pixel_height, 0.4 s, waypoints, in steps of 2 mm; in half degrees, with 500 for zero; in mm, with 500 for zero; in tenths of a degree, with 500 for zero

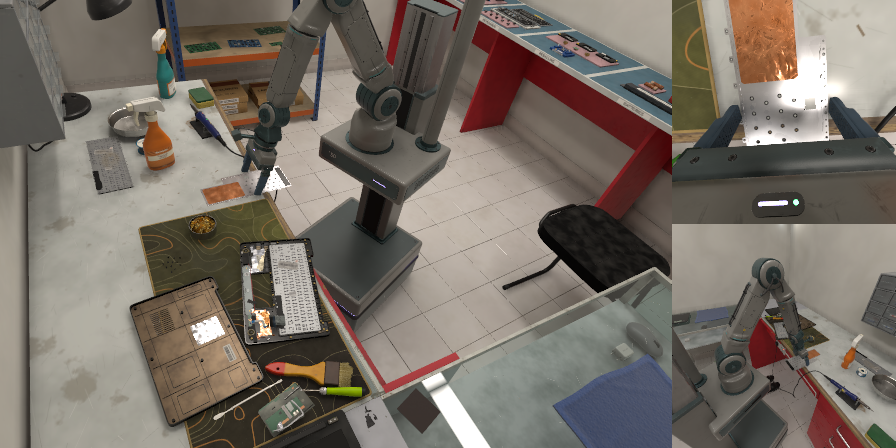R -159 841 1000, -28 95 -14, -46 0 89, 106. Base. Camera 1615, 8 71 70, 99 -12 0

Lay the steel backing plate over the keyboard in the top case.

R266176385501501500494 B500500500
